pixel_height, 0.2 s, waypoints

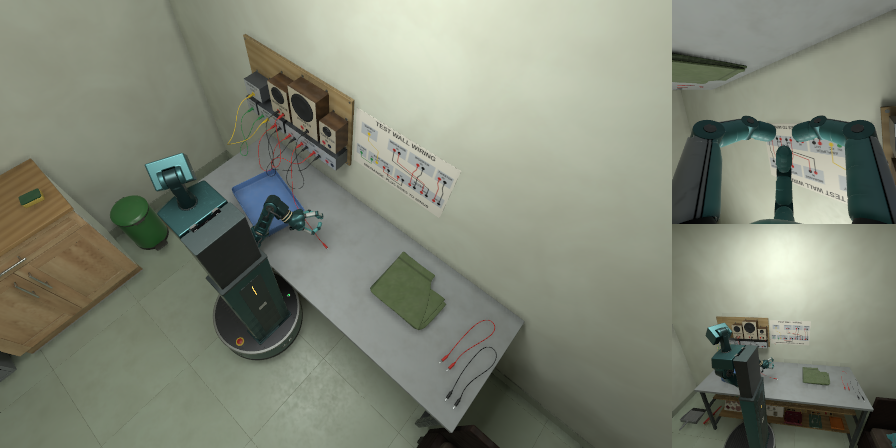R -71 1399 868, 92 32 22, 2 -60 80, 22, tips 0 -19 137, 16 9 136, -17 10 136. Base. Camera 1620, 0 86 52, 100 0 0

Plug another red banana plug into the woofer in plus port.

R321221193473485514499t500501500i500501500m500500500 B500500500
